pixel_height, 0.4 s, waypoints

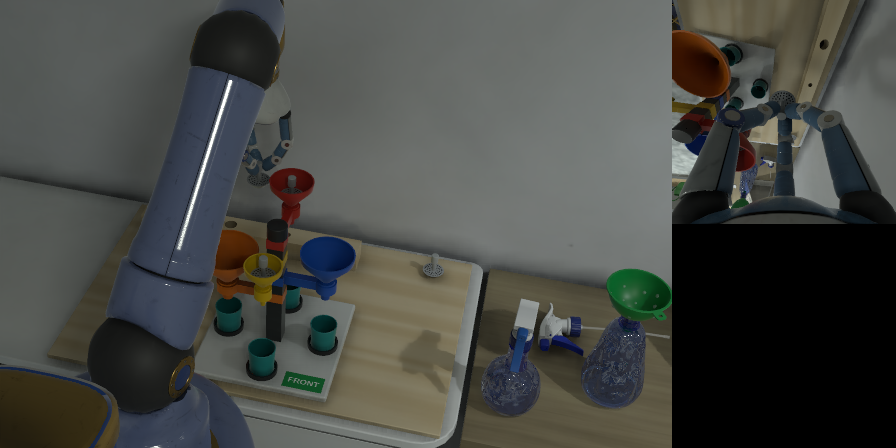R -72 895 1280, 1 100 1, 53 -1 85, 6, tips 0 -14 147, 8 5 146, -8 6 146. Base. Camera 1140, 3 62 78, 100 -5 0

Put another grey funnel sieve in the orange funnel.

R225199240499499500494t500509496i493493496m508490494 B500500500
